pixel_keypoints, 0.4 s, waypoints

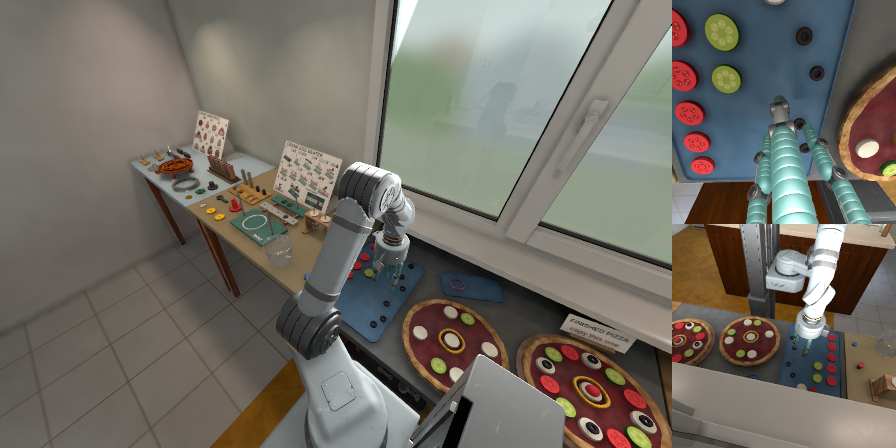R 170 202 850, 0 79 62, 99 -9 11, 51. Base. Camera 761, 0 -78 -63

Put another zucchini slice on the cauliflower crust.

R538529587526567577543561586
